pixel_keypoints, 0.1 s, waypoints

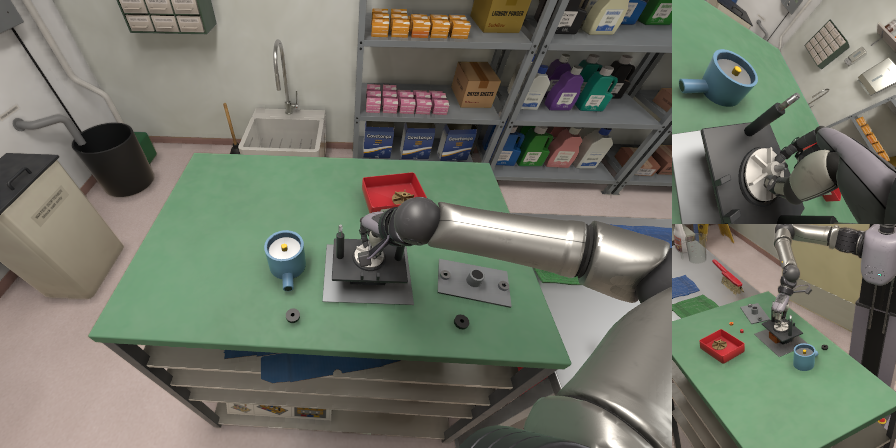R 70 50 667, 0 67 74, -39 -69 61, 9, tips 12 25 104, 15 55 106, 6 38 53, -8 36 47. Base. Head -22 48. Camera 619, 0 -67 -74

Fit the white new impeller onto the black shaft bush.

R540457466540535464529512478t500491500i498509500m500499506r500499504 B500500500 E503500
